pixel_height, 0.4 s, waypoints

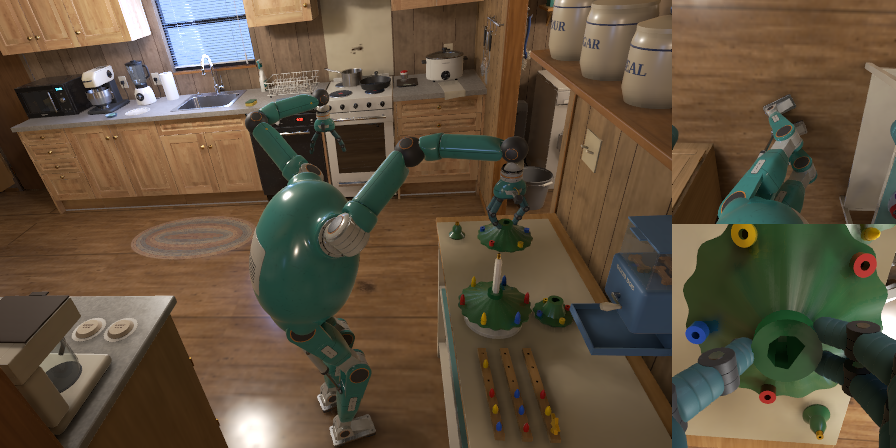R 436 738 1110, 0 100 0, -100 0 -3, 33, tips 0 -25 145, 12 25 146, -12 25 146. L -124 731 1826, 0 100 0, 99 0 -14, 126, tips 0 75 145, 12 -74 147, -12 -74 147. Base. Camera 1000, -6 53 85, 99 12 0

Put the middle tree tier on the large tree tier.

R505212329500470501485t500523490i500481494m500482494 L327148270
